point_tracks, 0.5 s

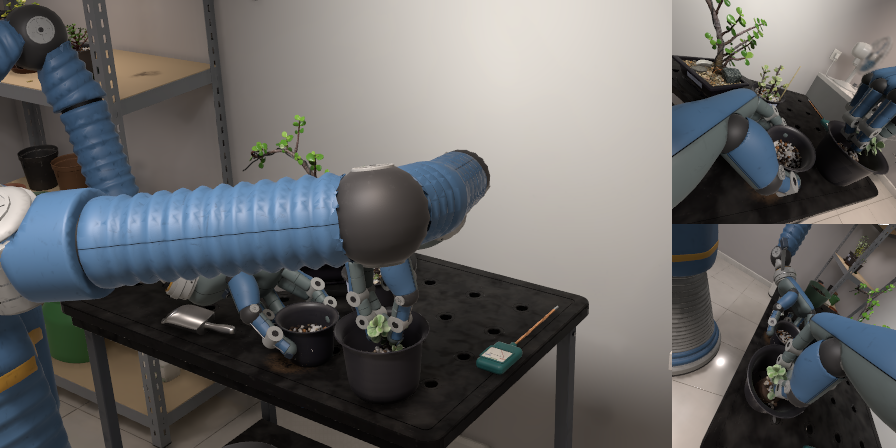R 77 164 1691, 6 92 39, -70 -24 67, 6, tips 27 52 198, 41 86 200, 11 81 198, -19 69 90. L -51 186 1828, 68 69 -25, -62 35 -70, 81, tips 26 -19 198, 42 -126 200, 11 -126 199, -19 -68 90. Camera 949, -6 -91 -40
0: (379.7, 257.0, 1.644)
1: (388.9, 326.9, 1.682)
2: (377.2, 322.1, 1.700)
3: (0.027, 0.052, 0.198)
4: (0.041, 0.086, 0.200)
5: (0.011, 0.081, 0.198)
6: (-0.019, 0.069, 0.090)
10: (260.0, 281.0, 1.858)
11: (286.7, 342.1, 1.792)
12: (323.6, 317.4, 1.864)
13: (0.026, -0.019, 0.198)
14: (0.042, -0.126, 0.200)
15: (0.011, -0.126, 0.199)
16: (-0.019, -0.068, 0.090)

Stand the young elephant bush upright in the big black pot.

0: (379.3, 259.5, 1.645)
1: (387.5, 328.6, 1.686)
2: (378.4, 324.9, 1.699)
3: (0.028, 0.059, 0.196)
4: (0.040, 0.082, 0.198)
5: (0.011, 0.079, 0.197)
10: (259.9, 280.9, 1.858)
11: (289.4, 340.1, 1.798)
12: (320.9, 319.0, 1.858)
13: (0.027, -0.036, 0.197)
14: (0.041, -0.118, 0.199)
15: (0.011, -0.118, 0.198)
